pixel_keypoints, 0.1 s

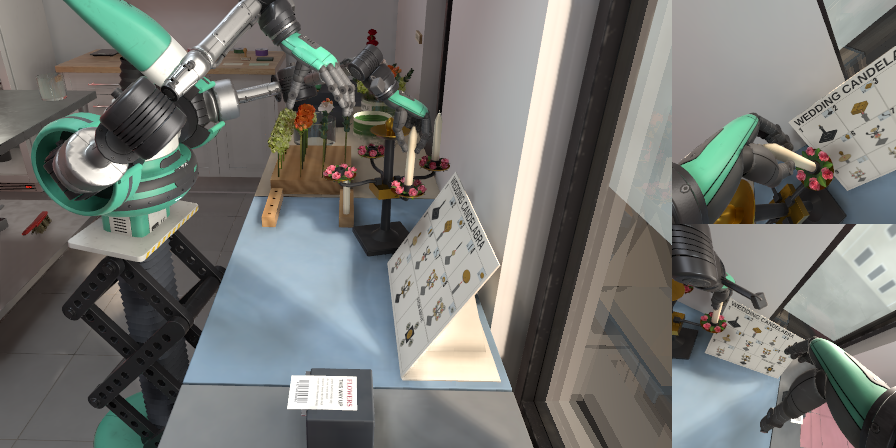R -33 -230 1029, -1 89 46, 97 12 -20, 96, tips 15 -12 123, 21 106 124, 4 106 125, -13 107 122, -28 104 102. L 177 -181 1248, 4 87 48, -100 4 1, 12, tips 15 -33 124, 24 -59 125, 6 -59 125, -10 -43 56, -22 -42 51. Base. Camera 743, 1 -89 -46

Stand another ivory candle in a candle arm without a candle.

R482225500 L576316505569391505578390505t502480493i498509497m500511494r499500500l501501501 B500500500
